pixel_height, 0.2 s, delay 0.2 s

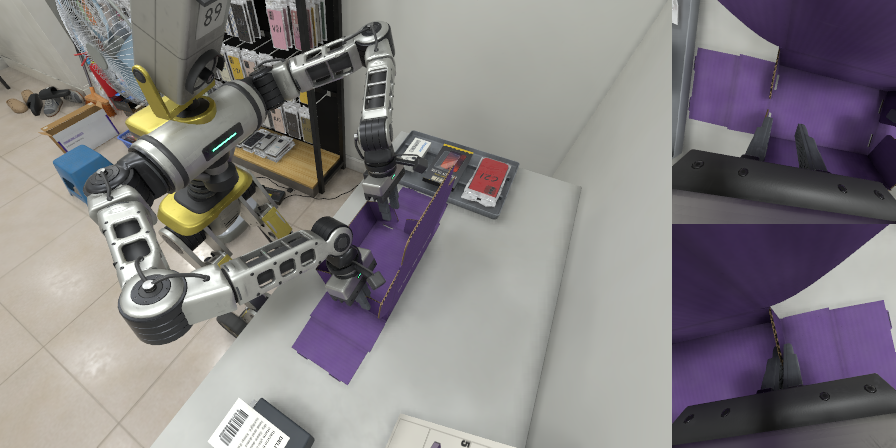R 37 661 301, 32 93 -20, -53 0 -85, 2. L 108 597 514, 22 97 -14, -54 0 -84, 33. Base. Camera 702, -3 78 62, 100 4 0

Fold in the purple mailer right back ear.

R365302040500500500498 L391215049486500480495 B500500500
